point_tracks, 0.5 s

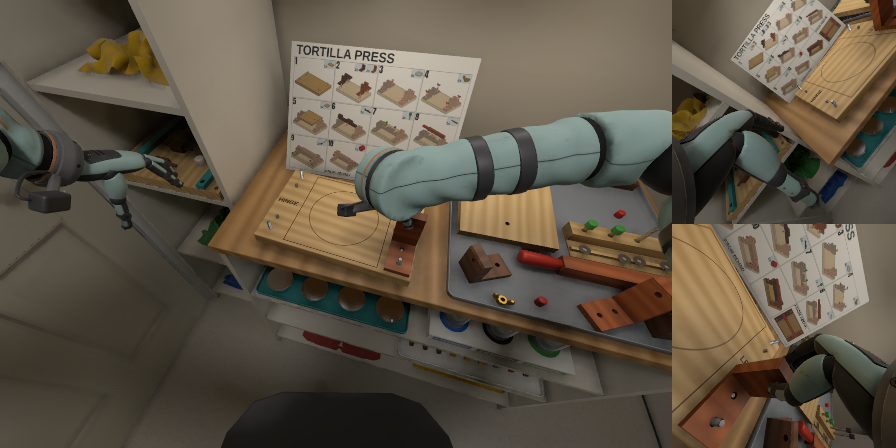R 139 -8 498, 29 65 70, 33 -76 57, 14, tips 13 26 104, 18 53 105, 4 54 105. L -295 -37 429, 0 61 79, -43 72 -55, 81, tips 13 10 103, 18 -89 104, 3 -90 105. Base. Camera 500, 0 -61 -79
0: (402.4, 167.4, 0.414)
1: (408.1, 225.9, 0.488)
2: (411.3, 212.1, 0.507)
3: (0.013, 0.026, 0.104)
4: (0.018, 0.053, 0.105)
5: (0.004, 0.054, 0.105)
10: (98.9, 135.2, 0.334)
11: (124.7, 222.5, 0.402)
12: (175.4, 180.4, 0.457)
13: (0.013, 0.010, 0.103)
14: (0.018, -0.089, 0.104)
15: (0.003, -0.090, 0.105)
base: (0.000, 0.000, 0.000)

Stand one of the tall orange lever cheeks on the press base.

0: (402.1, 168.5, 0.415)
1: (407.7, 227.3, 0.488)
2: (411.2, 212.2, 0.510)
3: (0.012, 0.024, 0.104)
4: (0.018, 0.055, 0.105)
5: (0.004, 0.056, 0.105)
10: (98.8, 135.2, 0.334)
11: (124.5, 222.6, 0.402)
12: (175.3, 180.4, 0.457)
